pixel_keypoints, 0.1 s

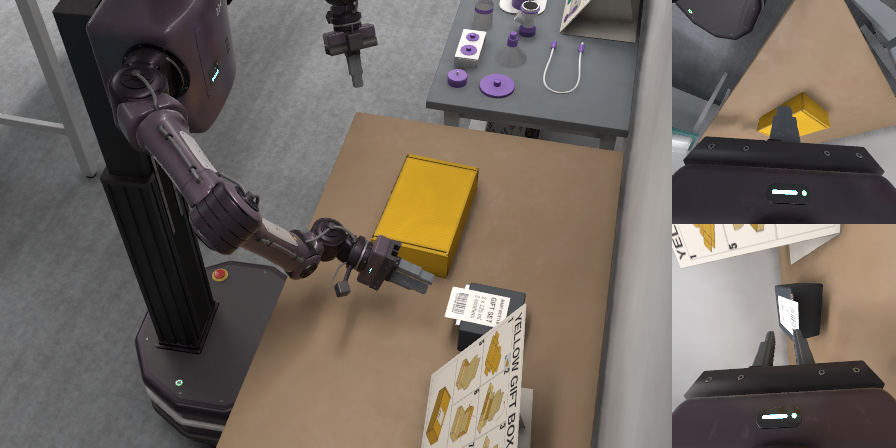R 170 113 1679, 92 40 3, -27 56 78, 26. L 49 -324 1979, 19 92 34, 94 -27 20, 0. Base. Camera 1456, -6 -67 -74

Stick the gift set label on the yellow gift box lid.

R534572521594592513590609510 L512208500 B500500500
